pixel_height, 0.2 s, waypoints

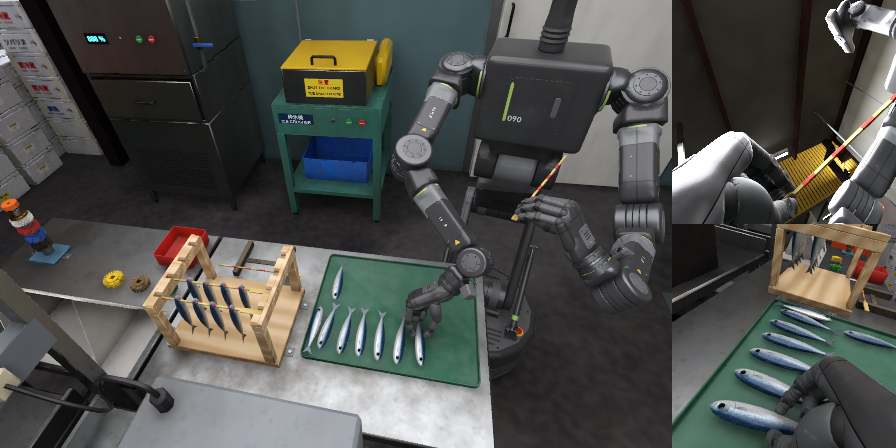R 149 849 510, -8 91 -41, -97 1 22, 6, tips 15 32 124, 17 61 125, 6 44 68, -10 40 60, -21 39 55. L 358 545 606, -69 17 70, 4 98 -20, 0, tips 14 -40 124, 19 -54 125, 3 -52 125, -13 -50 121, -27 -51 109. Base. Camera 876, -4 68 73, 100 7 0

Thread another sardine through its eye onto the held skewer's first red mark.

R426323048501492489494t501509498i499491497m500500498r500501498l500500498 L525207331t500478491i500514494m501509495r501501500l500500500 B500500500
